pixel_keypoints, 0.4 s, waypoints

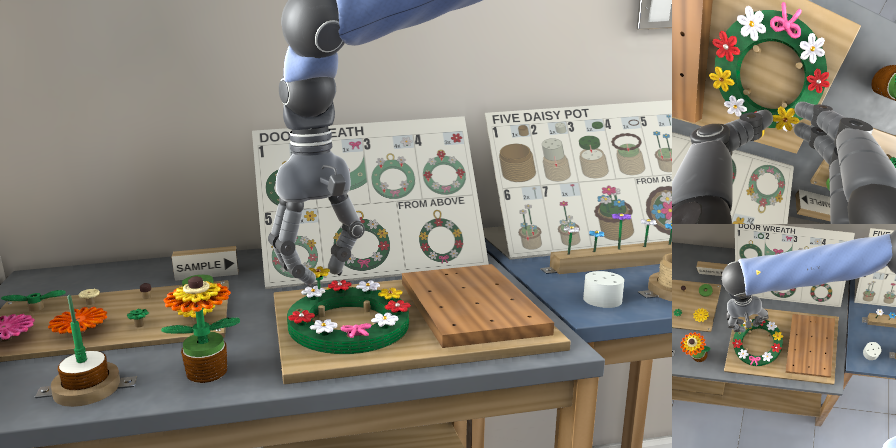R -26 63 931, 5 95 30, -91 17 -37, 29, tips 0 -27 176, 15 24 178, -15 25 178. Camera 442, -5 -95 -30

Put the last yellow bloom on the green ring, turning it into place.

R456457497473568491451573503t500513495i500489497m500490496
